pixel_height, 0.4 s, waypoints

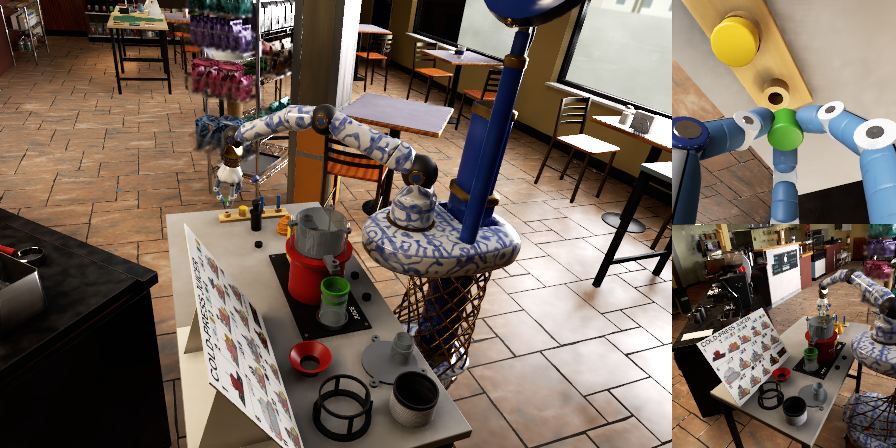R -324 795 1502, -12 99 3, -60 -5 -80, 16, tips 0 -16 145, 15 9 146, -12 8 145. Base. Camera 878, 4 50 87, 100 -9 0

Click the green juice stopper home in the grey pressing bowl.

R242191168500500499529t500538469i455473447m543474448 B500500500
